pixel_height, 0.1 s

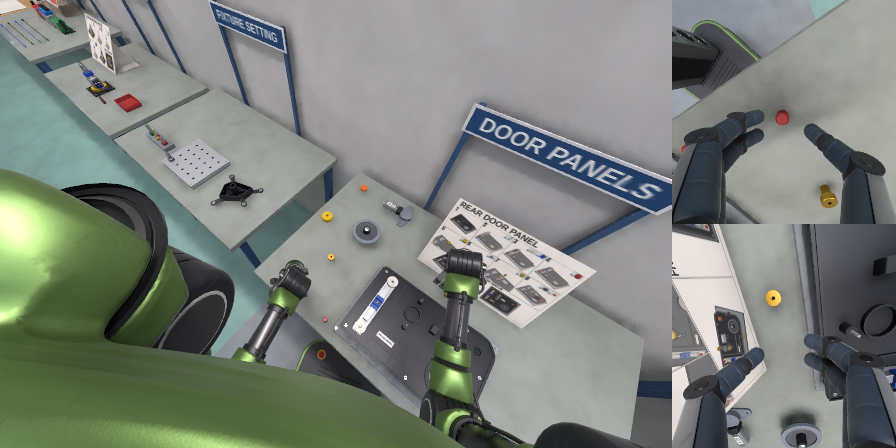R 376 797 286, 0 100 0, -72 0 -69, 43, tips 0 -31 145, 12 30 147, -12 30 146. L -134 887 283, 0 100 0, -24 0 97, 43, tips 0 31 145, 12 -30 147, -12 -29 147. Base. Camera 930, 0 85 53, 100 0 0

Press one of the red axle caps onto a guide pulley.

R445275133500500500501t500499500i500500500m500500500 L300286023500500500501t500500500i500500500m500500500 B500500500
